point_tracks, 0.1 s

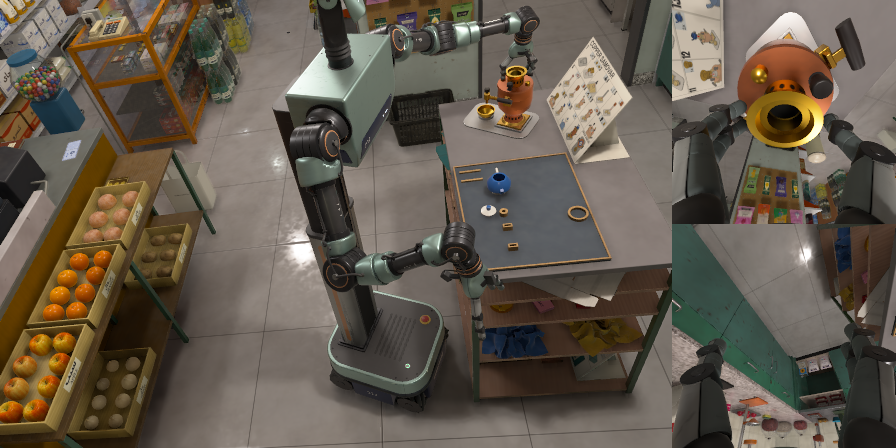R 371 206 1298, 44 70 55, 40 -71 58, 126, tips 0 -75 146, 12 74 147, -12 74 147. L 687 -578 2034, 14 53 84, -96 29 -3, 84, tips 0 53 146, 12 -49 147, -12 -49 147. Base. Camera 2268, -19 -68 -70
0: (473.0, 275.7, 1.231)
1: (480.5, 332.7, 1.255)
2: (494.7, 284.5, 1.340)
3: (0.000, -0.075, 0.146)
4: (0.012, 0.074, 0.147)
5: (-0.012, 0.074, 0.147)
10: (520.3, 45.6, 1.934)
11: (502.5, 74.9, 2.033)
12: (528.4, 67.2, 2.036)
13: (0.000, 0.053, 0.146)
14: (0.012, -0.049, 0.147)
15: (-0.012, -0.049, 0.147)
base: (0.000, 0.000, 0.000)

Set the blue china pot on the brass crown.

0: (473.0, 275.6, 1.231)
1: (480.5, 332.6, 1.255)
2: (494.7, 284.4, 1.340)
10: (520.4, 45.3, 1.933)
11: (502.1, 74.8, 2.032)
12: (528.9, 66.8, 2.035)
13: (0.000, 0.054, 0.146)
14: (0.012, -0.053, 0.147)
15: (-0.012, -0.052, 0.147)
